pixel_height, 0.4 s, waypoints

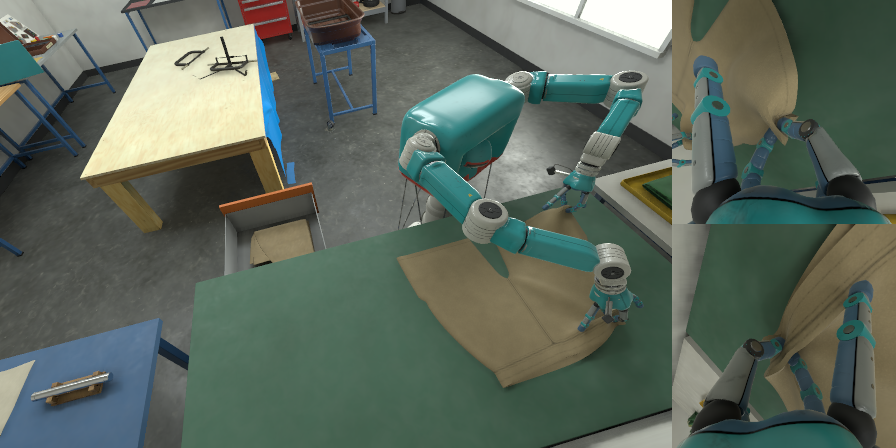R 647 892 351, 34 90 -27, -17 34 93, 1, tips 0 -6 123, 84 0 118, 0 8 122, -75 0 122. L 669 841 712, -22 94 -27, -28 21 94, 1, tips 0 -1 121, 85 0 118, 0 -15 122, -83 0 119. Base. Camera 1190, -9 76 65, 99 12 0

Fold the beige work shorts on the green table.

R610315300500500500499t500525481i501500500m500468473r500500500 L563206350500500500499t500480483i500500500m500532476r498500498 B498500499
